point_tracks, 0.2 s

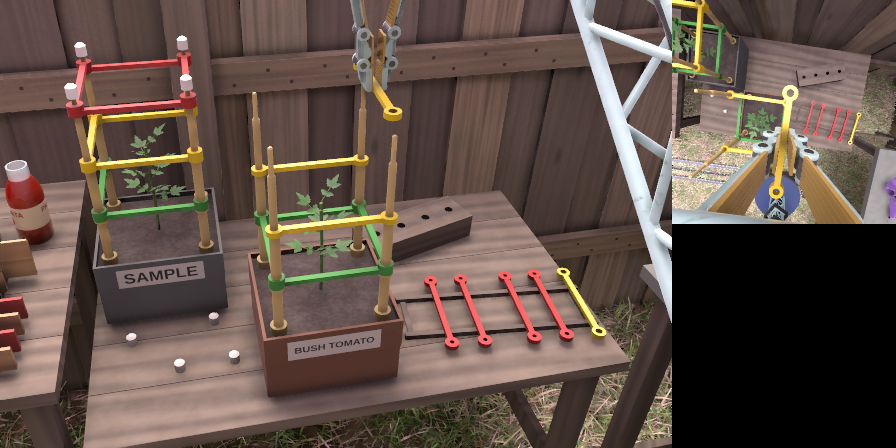R 62 -243 1108, -1 81 58, 98 -12 19, 10. Base. Camera 1000, 1 -81 -58
0: (377.1, -0.7, 1.038)
1: (364.3, 74.1, 1.105)
2: (382.4, 72.7, 1.111)
base: (0.000, 0.000, 0.000)

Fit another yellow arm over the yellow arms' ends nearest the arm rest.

0: (379.4, 4.8, 1.027)
1: (369.4, 79.7, 1.096)
2: (381.4, 78.7, 1.099)
